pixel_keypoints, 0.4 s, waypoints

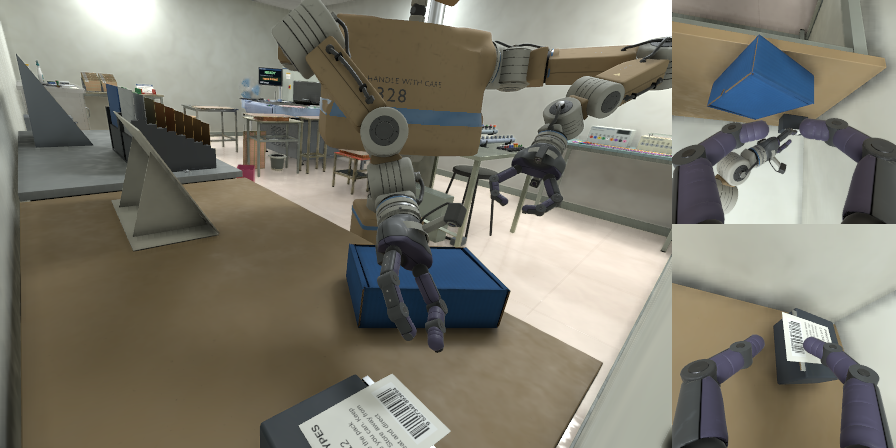R 92 116 362, 4 77 -64, -69 -44 -58, 37, tips 0 -27 146, 0 27 147. L 341 -29 646, -56 80 -22, 76 39 -53, 26, tips 0 22 130, 0 -21 131. Base. Camera 352, 8 -92 -38

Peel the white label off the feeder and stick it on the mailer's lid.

R572565448597725423584690394t500500501i500500500 L701406500689484498661469502t500499500i500500500 B500500500
